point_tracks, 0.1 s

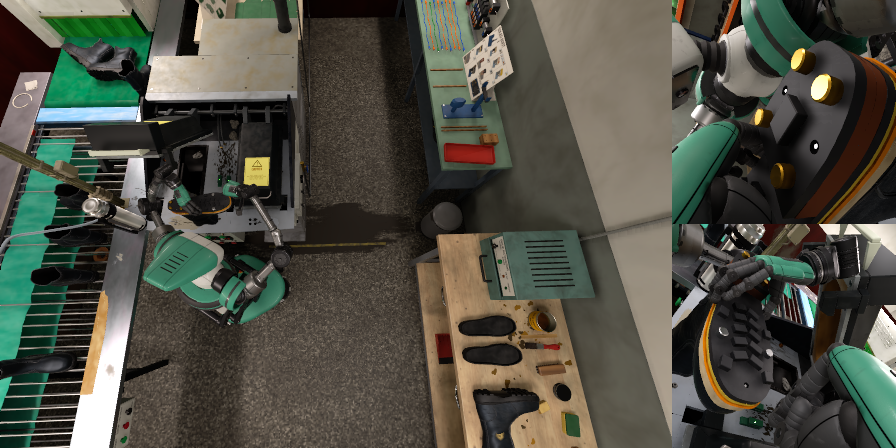R -521 -144 1337, -20 9 98, -94 -31 -16, 0, tips 21 44 80, 18 47 124, 6 44 74, -10 40 66, -22 39 59. L -733 -102 1389, 42 23 88, -12 -95 30, 82, tips 18 -2 124, 22 -98 125, 5 -99 125, -12 -101 122, -28 -94 107. Base. Camera 2448, 1 -27 -96
0: (227.6, 189.6, 1.220)
1: (234.3, 195.2, 1.339)
2: (230.4, 193.9, 1.335)
3: (0.021, 0.044, 0.080)
4: (0.018, 0.047, 0.124)
5: (0.006, 0.044, 0.074)
6: (-0.010, 0.040, 0.066)
7: (-0.022, 0.039, 0.059)
10: (174.4, 196.5, 1.284)
11: (196.5, 194.8, 1.405)
12: (195.7, 212.6, 1.374)
13: (0.018, -0.002, 0.124)
14: (0.022, -0.098, 0.125)
15: (0.005, -0.099, 0.125)
16: (-0.012, -0.101, 0.122)
17: (-0.028, -0.094, 0.107)
base: (0.000, 0.000, 0.000)

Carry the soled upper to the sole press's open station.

0: (227.9, 189.8, 1.219)
1: (234.6, 195.4, 1.338)
2: (230.6, 194.1, 1.335)
3: (0.022, 0.044, 0.080)
4: (0.018, 0.048, 0.125)
7: (-0.022, 0.039, 0.060)
10: (173.9, 196.3, 1.279)
11: (196.1, 196.0, 1.398)
12: (195.4, 211.2, 1.372)
13: (0.017, -0.058, 0.110)
14: (0.021, -0.067, 0.126)
15: (0.004, -0.081, 0.124)
16: (-0.013, -0.093, 0.123)
base: (-0.005, 0.007, 0.004)
